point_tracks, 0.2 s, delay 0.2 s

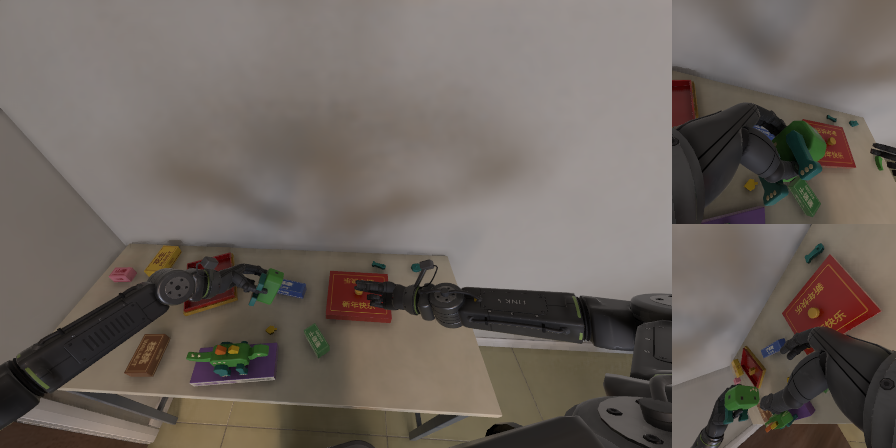R 61 153 611, -99 -14 5, 2 23 97, 63, tips 13 2 104, 20 77 105, 5 77 105, -8 33 56, -18 33 50. L -180 151 621, 86 43 28, 12 37 -92, 43, tips 13 -13 105, 19 -69 106, 5 -69 106, -7 -26 66, -16 -28 65. Base. Camera 746, 0 -72 -70
0: (408.0, 291.9, 0.605)
1: (360.8, 284.8, 0.571)
2: (358.2, 284.5, 0.652)
3: (0.013, 0.002, 0.104)
4: (0.020, 0.077, 0.105)
5: (0.005, 0.077, 0.105)
6: (-0.008, 0.033, 0.056)
7: (-0.018, 0.033, 0.050)
10: (216.3, 264.7, 0.587)
11: (261.8, 290.6, 0.592)
12: (265.5, 275.6, 0.650)
13: (0.013, -0.013, 0.105)
14: (0.019, -0.069, 0.106)
15: (0.005, -0.069, 0.106)
16: (-0.007, -0.026, 0.066)
17: (-0.016, -0.028, 0.065)
base: (0.000, 0.000, 0.000)

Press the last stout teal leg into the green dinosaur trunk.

0: (407.9, 292.1, 0.606)
1: (360.8, 284.8, 0.572)
2: (358.2, 284.5, 0.652)
3: (0.013, 0.001, 0.104)
6: (-0.008, 0.033, 0.055)
10: (154.7, 269.0, 0.505)
11: (205.7, 294.4, 0.577)
12: (208.8, 275.6, 0.606)
13: (0.017, -0.054, 0.089)
14: (0.018, -0.045, 0.100)
15: (0.005, -0.045, 0.098)
17: (-0.015, -0.028, 0.065)
